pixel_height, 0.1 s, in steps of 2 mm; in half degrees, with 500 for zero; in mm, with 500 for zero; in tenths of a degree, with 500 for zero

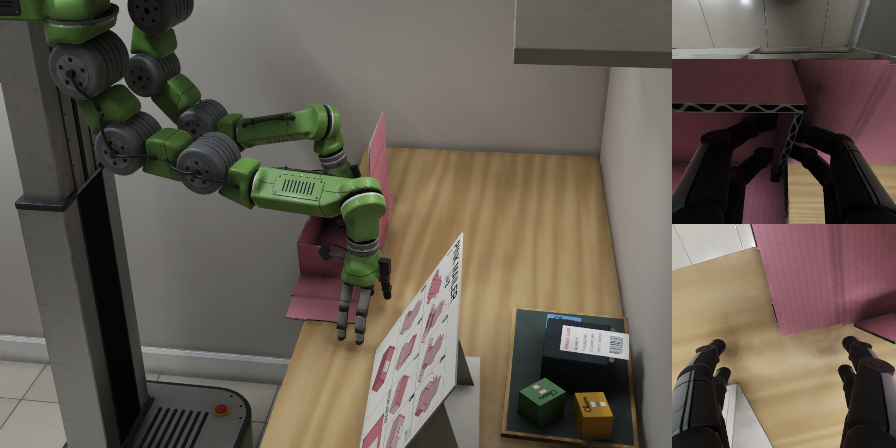R 27 1038 1530, 1 100 6, 39 -6 92, 126, tips 18 -74 147, 18 74 147, -18 74 147, -18 -74 147. L 13 1054 1934, 28 96 -6, 21 0 98, 0, tips 18 0 140, 18 -13 140, -18 -4 140, -18 10 143. Base. Camera 1931, -1 48 88, 100 3 0

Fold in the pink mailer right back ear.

R365303446499500499500t500500500i500501500m500500501r500501501 L353225432500499499500t500494498i500504500m500510494r500487494 B500500500
